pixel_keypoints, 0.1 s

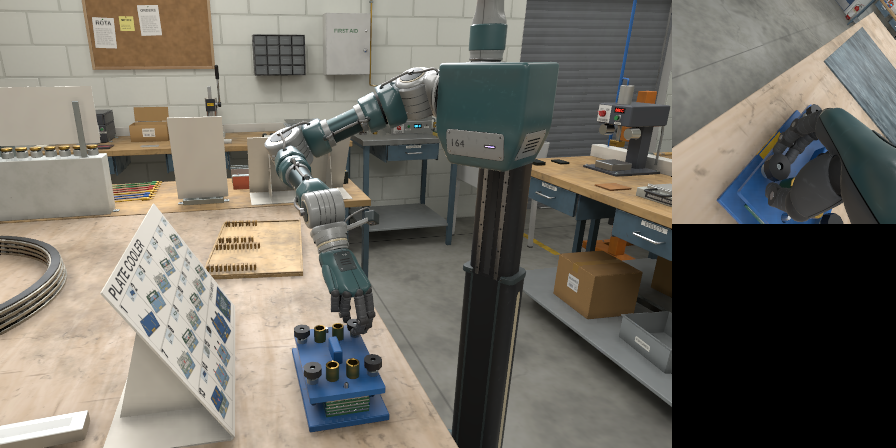R 31 183 893, -2 95 32, 46 29 -84, 29, tips 15 26 124, 25 71 125, 6 69 125, -10 42 56, -22 41 51. Base. Camera 545, 0 -95 -32

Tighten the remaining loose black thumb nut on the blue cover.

R518556499505637494528653502t500499500i499499500m500500500r500499506l501498505 B500500500
